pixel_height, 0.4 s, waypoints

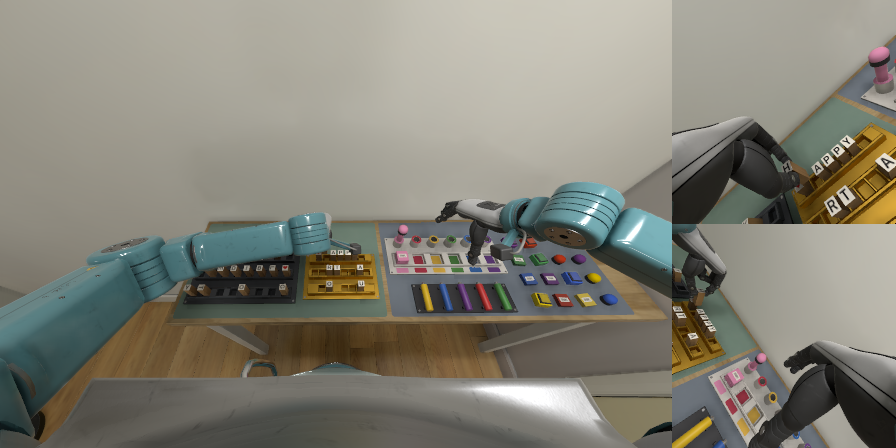R 272 423 283, 1 100 0, -29 0 96, 96, tips 15 -12 123, 21 106 124, 4 106 125. L -33 519 329, 0 100 0, 1 0 -100, 4, tips 15 -33 124, 16 -59 125, 7 -45 62. Base. Head 0 53. Camera 624, 0 80 61, 100 0 0

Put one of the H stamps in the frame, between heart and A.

R455237202 L324248075500500500496t501488496i502512496m500501501
